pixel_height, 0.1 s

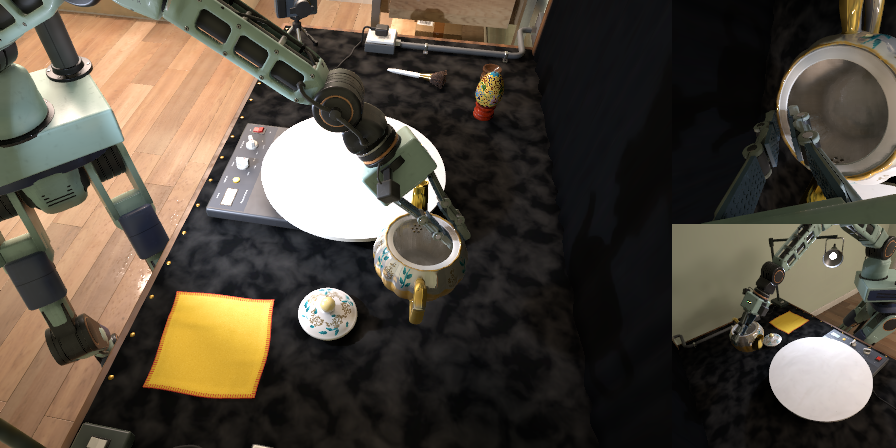R 189 586 485, 65 73 -21, -75 59 -28, 13. Camera 782, 1 76 65, 100 -1 0

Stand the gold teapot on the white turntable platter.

R437207197500496501487
